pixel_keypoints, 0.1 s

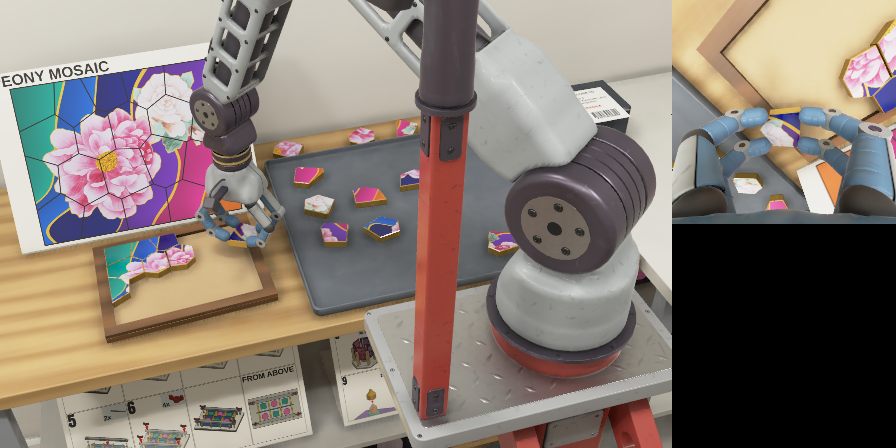R -152 20 1346, 4 78 63, -94 -18 28, 30, tips 19 -23 130, 18 23 130, -18 23 131, -18 -23 131. Base. Camera 903, -4 -78 -63

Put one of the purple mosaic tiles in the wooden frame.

R378422509395517508379505510t500504498i500492497m500492497r500510495 B500500500
